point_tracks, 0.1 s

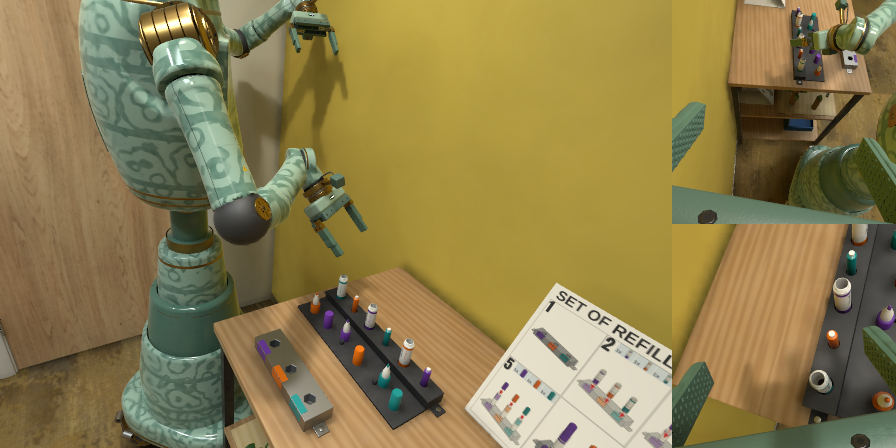R 34 34 901, 56 82 12, -51 46 -73, 110. L -57 -526 1136, 25 92 -29, -91 12 -40, 110. Base. Camera 636, 12 -88 -46
0: (321.0, 195.7, 0.886)
1: (361.9, 224.9, 0.948)
2: (335.6, 251.3, 0.853)
10: (307.2, 17.3, 1.172)
11: (295.6, 46.3, 1.111)
12: (335.9, 49.2, 1.162)
base: (0.000, 0.000, 0.000)

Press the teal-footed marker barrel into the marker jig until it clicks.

0: (317.7, 196.6, 0.888)
1: (356.7, 228.1, 0.952)
2: (331.7, 251.8, 0.850)
10: (307.1, 17.3, 1.171)
11: (295.5, 46.3, 1.110)
12: (335.8, 49.2, 1.162)
